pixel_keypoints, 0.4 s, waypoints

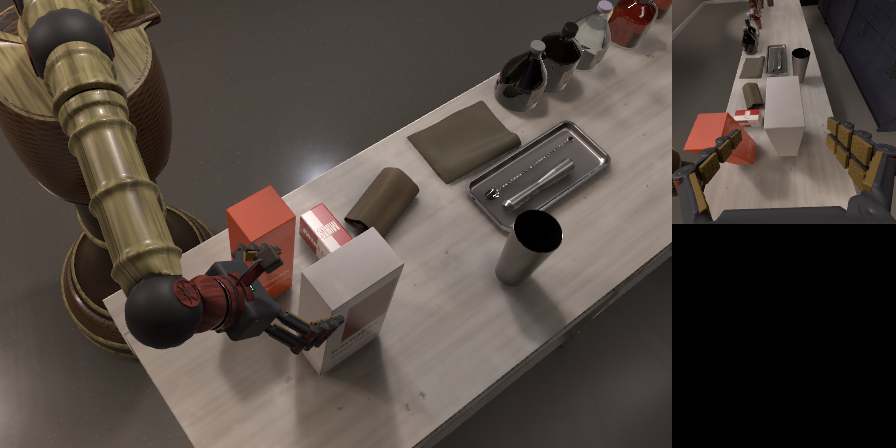R -46 93 1000, 51 0 86, 60 72 -35, 127. Camera 1255, 8 -50 -86

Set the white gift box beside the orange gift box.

R418601503440534503499649502
